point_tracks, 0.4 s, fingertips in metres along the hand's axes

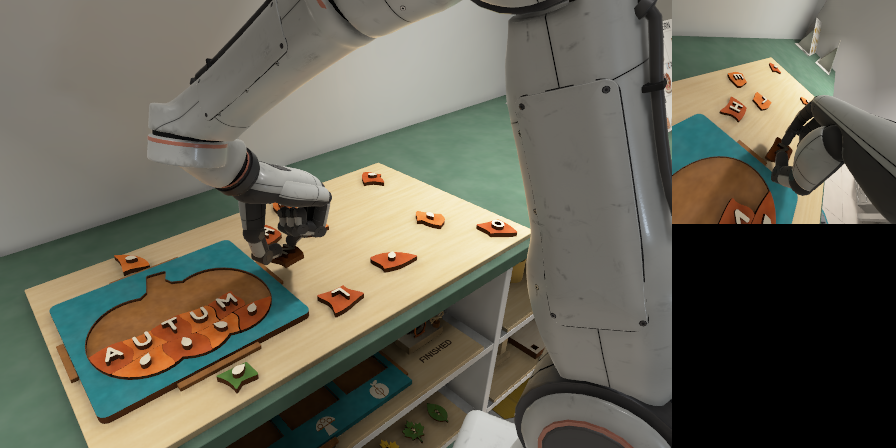R -78 44 804, 7 83 56, 66 -45 60, 5, tips 24 47 155, 25 83 157, 9 64 90, -14 60 80, -31 59 72. Base. Camera 1313, -3 -86 -50
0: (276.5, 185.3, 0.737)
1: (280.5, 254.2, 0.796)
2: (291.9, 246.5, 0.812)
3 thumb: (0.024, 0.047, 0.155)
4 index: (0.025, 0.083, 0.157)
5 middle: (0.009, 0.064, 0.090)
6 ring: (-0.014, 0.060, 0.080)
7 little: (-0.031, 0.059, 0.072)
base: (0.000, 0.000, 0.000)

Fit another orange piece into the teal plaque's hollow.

0: (238.0, 211.8, 0.712)
1: (246.0, 280.5, 0.771)
2: (257.2, 275.0, 0.781)
3 thumb: (0.025, 0.054, 0.153)
4 index: (0.027, 0.077, 0.154)
5 middle: (0.009, 0.064, 0.089)
6 ring: (-0.015, 0.061, 0.079)
7 little: (-0.030, 0.059, 0.072)
